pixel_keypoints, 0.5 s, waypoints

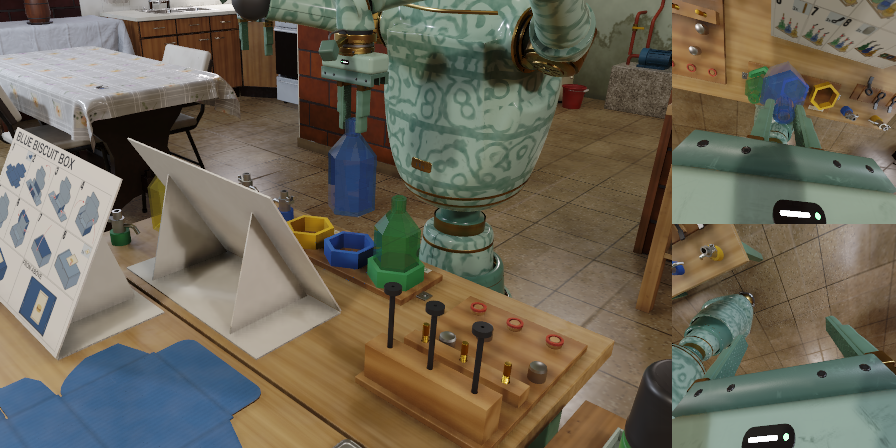R -216 -479 1631, 0 91 42, -63 -33 71, 110. L 29 -174 1037, -2 91 41, -72 -30 62, 28. Base. Camera 590, 1 -91 -42

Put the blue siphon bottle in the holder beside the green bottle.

R418167500 L515289592510382580518386597 B500500500
